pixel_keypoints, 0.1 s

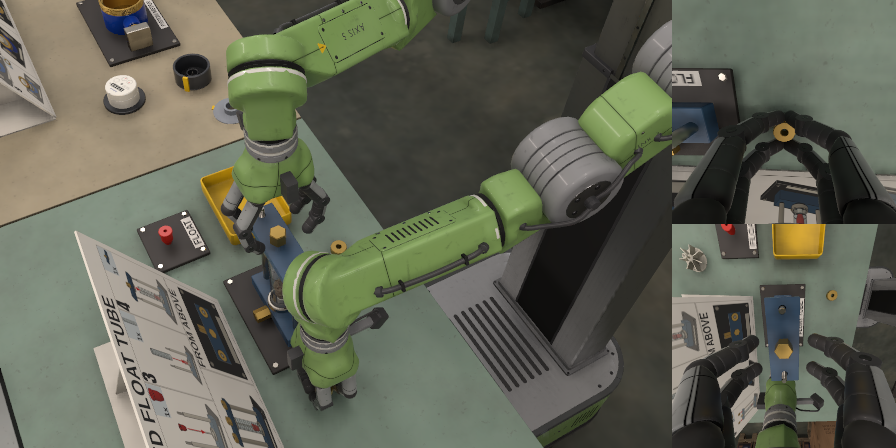R -76 1 939, -2 61 79, 88 -37 31, 54, tips 18 -35 147, 18 35 147, -18 35 147, -18 -35 147. L -17 225 1006, -2 61 79, 47 71 -53, 0, tips 19 7 147, 18 -7 146, -18 -6 146, -18 7 147. Base. Camera 962, 2 -61 -79

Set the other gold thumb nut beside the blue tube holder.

R437427521415533519468500520t500501500i500501500m500501500r500501500 L487684510490753509483735509t500498499i500503499m500503499r500498499 B500500500
